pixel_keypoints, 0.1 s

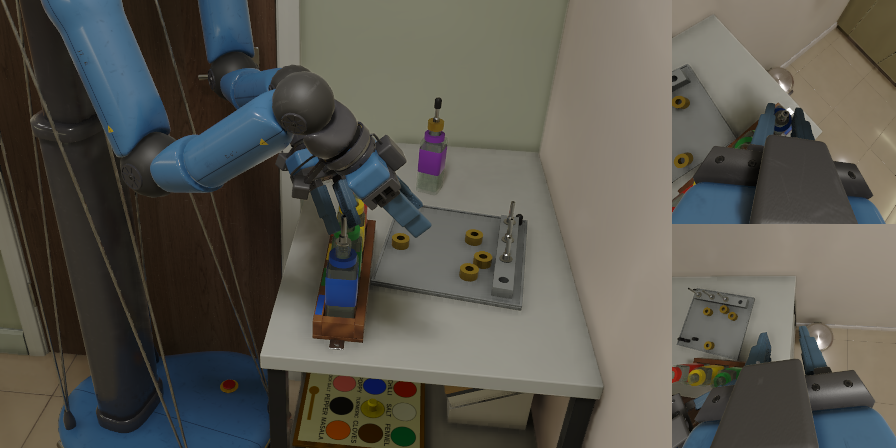R 105 -12 977, 65 59 48, 12 54 -83, 42. L 10 -3 1121, 34 94 -7, -84 27 -46, 26. Base. Camera 807, 2 -84 -54

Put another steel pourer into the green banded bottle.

R520400500 L482385486496499487522487487 B500500500
